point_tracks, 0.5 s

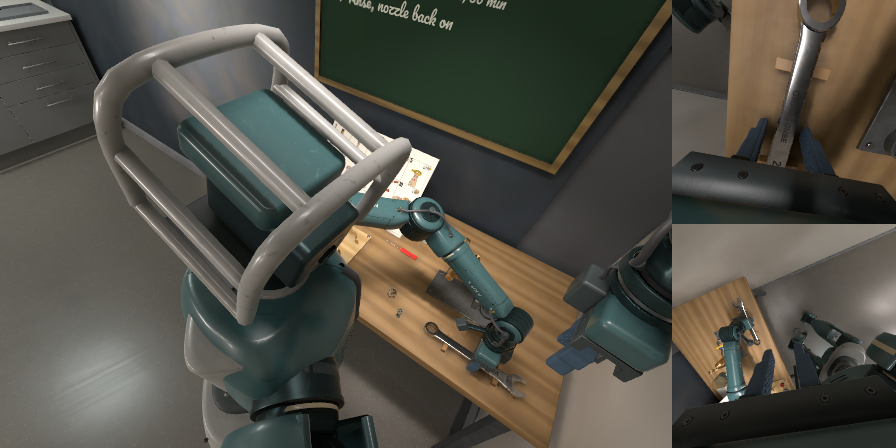R 265 146 361, -6 68 73, -70 49 -51, 28. L 370 359 834, -7 68 73, 61 -55 57, 45. Base. Camera 850, 7 -68 -73
0: (647.7, 297.3, 0.273)
1: (572.1, 336.2, 0.373)
2: (558.5, 365.3, 0.349)
10: (494.4, 340.1, 0.747)
11: (478.6, 348.8, 0.853)
12: (469.9, 368.4, 0.816)
base: (0.000, 0.000, 0.000)

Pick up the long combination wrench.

0: (647.5, 297.3, 0.273)
1: (571.9, 336.2, 0.373)
2: (558.3, 365.4, 0.348)
10: (494.0, 340.6, 0.749)
11: (475.8, 355.1, 0.844)
12: (472.4, 362.6, 0.829)
